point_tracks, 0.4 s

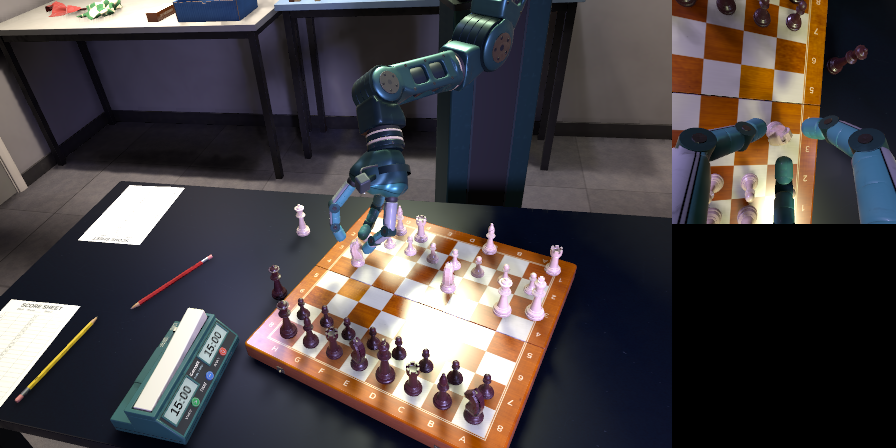R 38 21 874, -30 87 39, -56 -49 67, 40, tips 0 -28 152, 24 14 152, -25 14 152. Camera 631, -10 -79 -60
0: (380.6, 171.2, 0.827)
1: (367.9, 244.7, 0.854)
2: (347.0, 226.9, 0.894)
3: (0.000, -0.028, 0.152)
4: (0.024, 0.014, 0.152)
5: (-0.025, 0.014, 0.152)

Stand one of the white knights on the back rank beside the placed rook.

0: (378.7, 179.4, 0.833)
1: (361.2, 247.8, 0.869)
2: (350.1, 238.2, 0.891)
3: (0.000, -0.013, 0.153)
4: (0.011, 0.007, 0.153)
5: (-0.013, 0.007, 0.152)
